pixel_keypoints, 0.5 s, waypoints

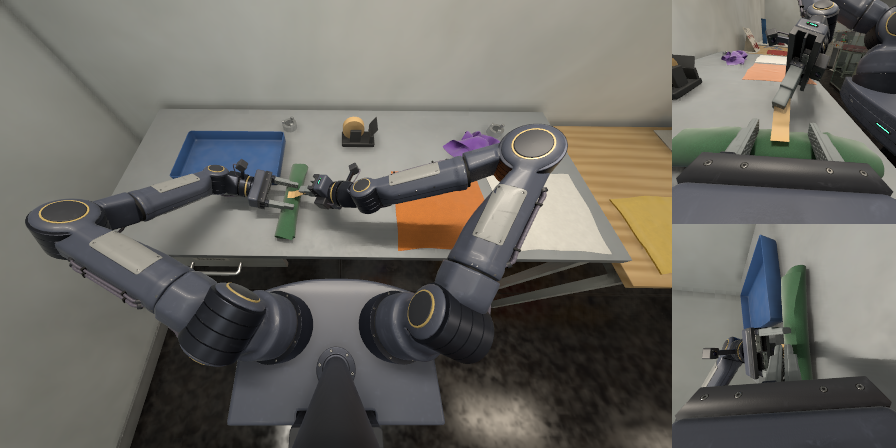R -97 -102 684, -77 -15 62, 51 43 74, 2. L -137 -89 703, 97 19 17, -9 89 -44, 70. Base. Head 0 63. Camera 1489, 0 -45 -89

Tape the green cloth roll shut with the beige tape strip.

R498457519466450520469454510 L417444501453475502458439502 B500500500
